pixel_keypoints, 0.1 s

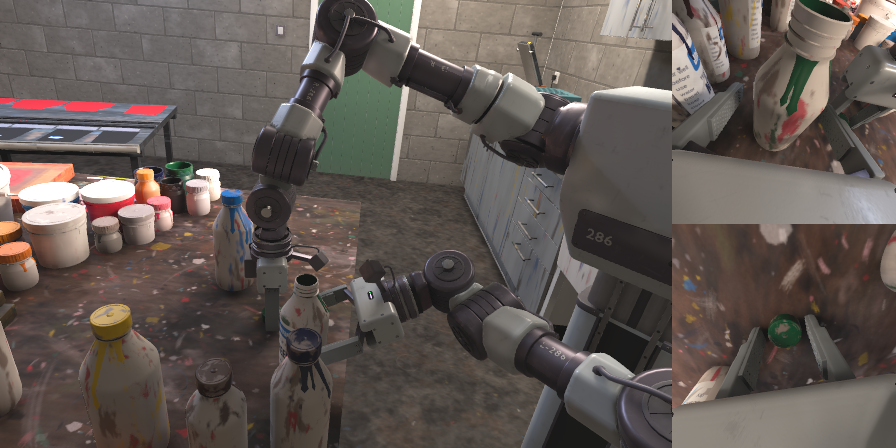R -115 166 765, -7 89 44, 14 45 -88, 53. L -49 160 622, -94 34 5, -11 -44 89, 104. Camera 497, 7 -90 -44

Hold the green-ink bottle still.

R436552500 L534627500456627501457713501
